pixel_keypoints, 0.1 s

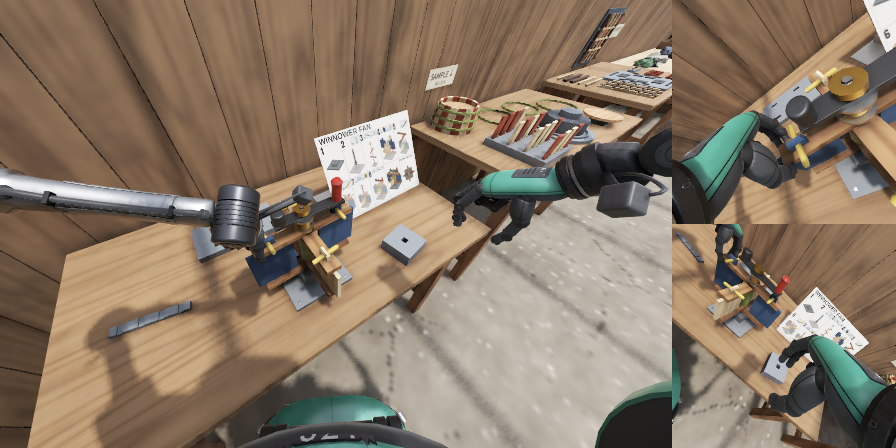R 259 7 407, -1 69 73, -69 -53 49, 50, tips 15 14 124, 24 79 125, 6 79 125, -10 40 66, -22 39 59. L -172 57 482, 0 69 73, 58 59 -56, 31, tips 15 -24 124, 23 -70 125, 6 -69 125, -10 -41 57, -21 -40 52. Base. Head -3 41. Camera 591, 1 -69 -73

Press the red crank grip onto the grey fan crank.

R680420500658519503623490497i500500500m500500500r500500500l500500500 L403475502423545510416529494t501481495i499509498m500510497r499499499l500500500 B500500500
